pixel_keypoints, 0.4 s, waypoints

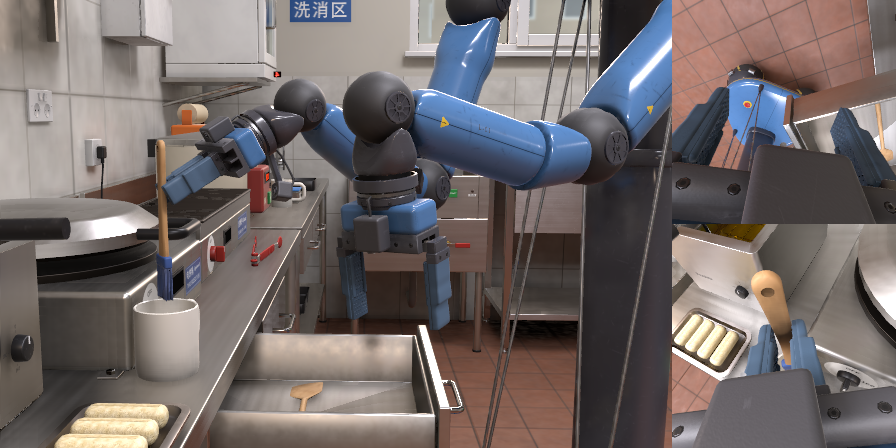R -216 -44 977, -74 56 -38, -53 -13 84, 16. L 67 96 825, 10 97 20, -82 -4 58, 94. Camera 493, 0 -99 -14

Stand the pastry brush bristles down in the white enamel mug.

R408445508340520515335516502 L550469500
